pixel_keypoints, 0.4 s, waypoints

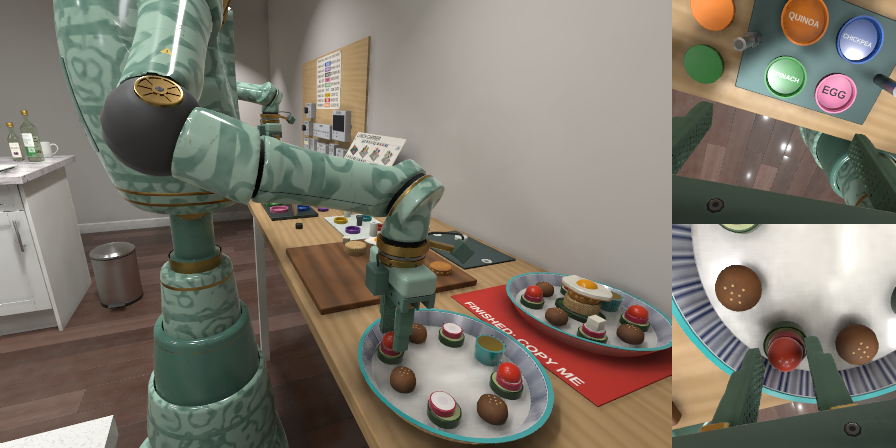R 85 162 498, -3 95 32, 30 32 -90, 34. L -233 -243 1228, -2 95 32, 44 29 -85, 110. Base. Camera 357, 2 -95 -32

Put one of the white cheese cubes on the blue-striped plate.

R566492535551591528565616538 L434348500 B500500500
